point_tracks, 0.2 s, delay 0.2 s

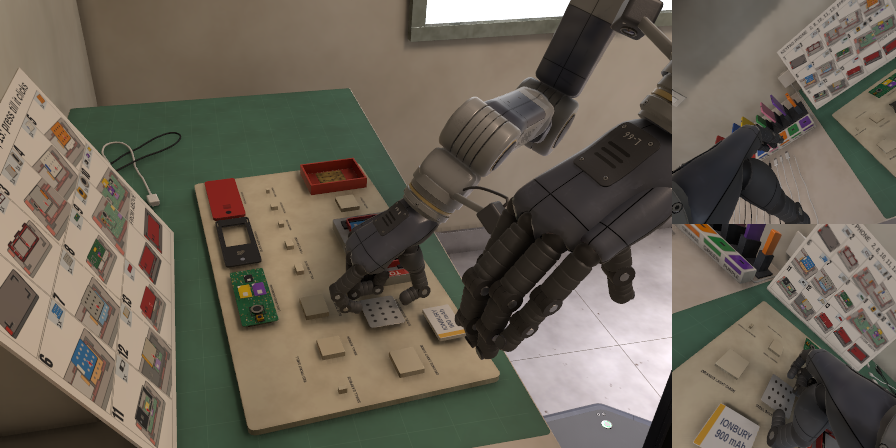R 54 103 816, 1 83 55, -96 16 -23, 30, tips 16 16 107, 16 78 107, 6 43 74, -10 41 66, -21 39 60. L 148 55 469, 0 84 55, 96 -15 23, 96, tips 15 12 123, 21 -106 124, 4 -106 125, -13 -107 122, -28 -104 102. Base. Camera 1350, 0 -84 -54
0: (382.9, 225.8, 0.749)
1: (399.0, 304.3, 0.821)
2: (360.3, 312.2, 0.810)
3: (0.016, 0.016, 0.107)
4: (0.016, 0.078, 0.107)
5: (0.006, 0.043, 0.074)
6: (-0.010, 0.041, 0.066)
7: (-0.021, 0.039, 0.060)
10: (582.4, 146.7, 0.404)
11: (619.8, 287.5, 0.483)
12: (471.4, 316.7, 0.456)
13: (0.015, 0.012, 0.123)
14: (0.021, -0.106, 0.124)
15: (0.004, -0.106, 0.125)
16: (-0.013, -0.107, 0.122)
17: (-0.028, -0.104, 0.102)
base: (0.000, 0.000, 0.000)

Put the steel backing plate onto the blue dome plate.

0: (382.9, 232.8, 0.754)
1: (399.1, 310.4, 0.826)
2: (360.5, 317.9, 0.815)
3: (0.017, 0.016, 0.106)
5: (0.006, 0.044, 0.074)
10: (582.5, 146.9, 0.404)
11: (619.8, 287.6, 0.483)
12: (471.3, 316.8, 0.456)
